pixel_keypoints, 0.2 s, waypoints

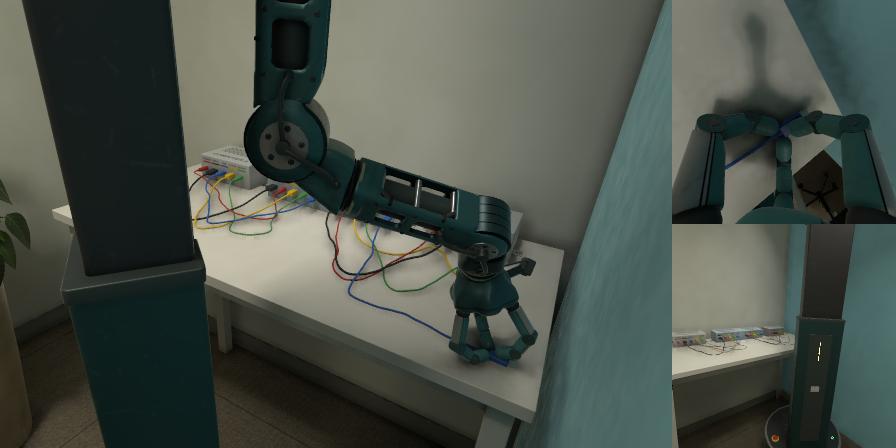R 241 205 656, 21 95 24, -10 26 -96, 15, tips 0 -16 136, 13 8 135, -14 8 135. Base. Camera 454, 5 -90 -43

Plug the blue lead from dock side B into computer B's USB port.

R643592502651691492655702513t500506497i492496496m508496495 B500500500
